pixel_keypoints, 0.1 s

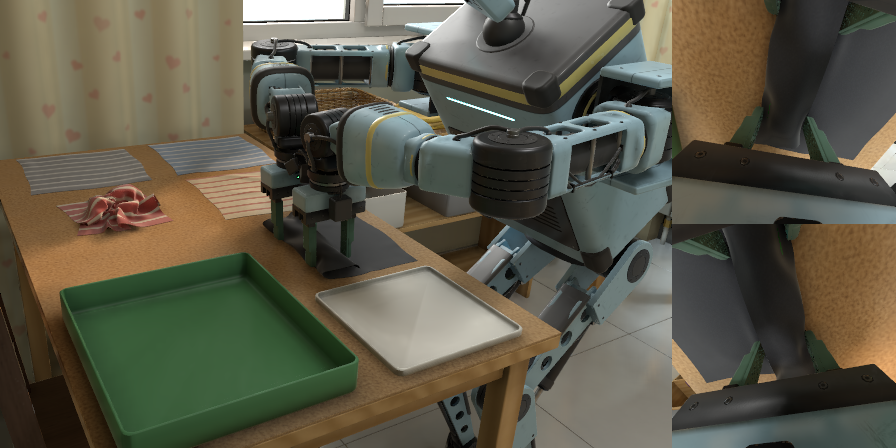R -73 8 1203, -1 91 41, -86 20 -48, 57. L -12 50 1114, -2 91 41, 86 -20 48, 56. Base. Camera 506, 5 -92 -40

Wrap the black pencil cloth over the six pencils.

R460411502476501500441512501 L495444502510538500473550501
